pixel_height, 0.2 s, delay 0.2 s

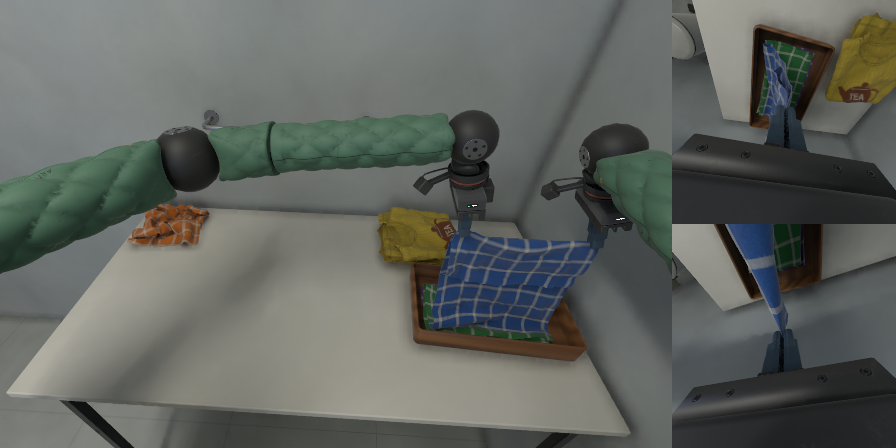R 531 450 501, 34 94 -2, 11 -2 99, 3. L 273 450 530, 21 98 0, 11 -3 99, 3. Base. Camera 745, 1 64 77, 100 -2 0

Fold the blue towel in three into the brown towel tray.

R579239265498500500503 L456228266497500500503 B500500500
